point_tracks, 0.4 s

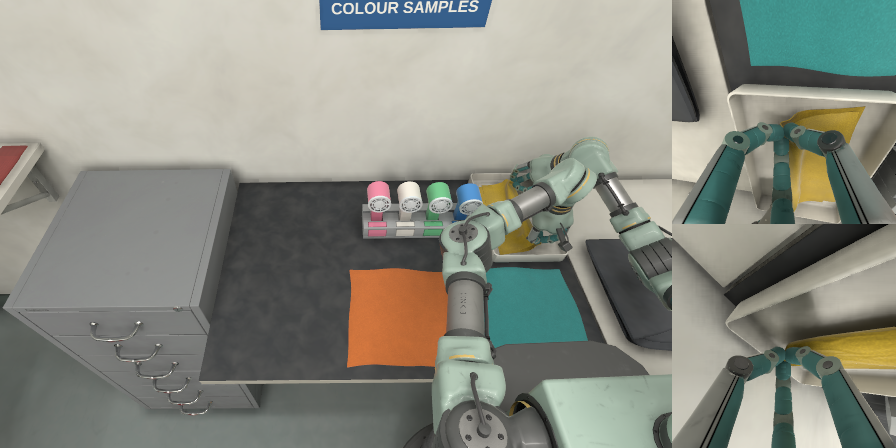R 530 -126 1175, -28 14 95, -86 40 -31, 0, tips 0 -7 147, 6 6 147, -9 4 148. L 527 37 1042, 15 54 83, -84 51 -17, 0, tips 0 8 147, 6 -5 145, -5 -7 147. Base. Camera 892, -2 -63 -78
0: (549.3, 168.8, 1.061)
1: (519.5, 178.6, 1.178)
2: (514.5, 181.2, 1.171)
3: (0.000, -0.007, 0.147)
4: (0.006, 0.006, 0.147)
5: (-0.009, 0.004, 0.148)
10: (552.4, 211.1, 0.942)
11: (535.8, 239.1, 1.040)
12: (541.7, 235.1, 1.044)
13: (0.000, 0.008, 0.147)
14: (0.006, -0.005, 0.145)
15: (-0.005, -0.007, 0.147)
base: (0.000, 0.000, 0.000)

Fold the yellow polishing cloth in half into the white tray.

0: (550.0, 169.5, 1.063)
1: (522.6, 178.2, 1.183)
2: (513.3, 183.0, 1.171)
3: (0.000, 0.012, 0.136)
4: (-0.016, -0.009, 0.131)
5: (0.015, -0.009, 0.130)
10: (553.3, 212.2, 0.945)
11: (535.2, 241.4, 1.042)
12: (545.1, 234.8, 1.047)
13: (0.000, -0.011, 0.136)
14: (-0.013, 0.008, 0.131)
15: (0.016, 0.010, 0.130)
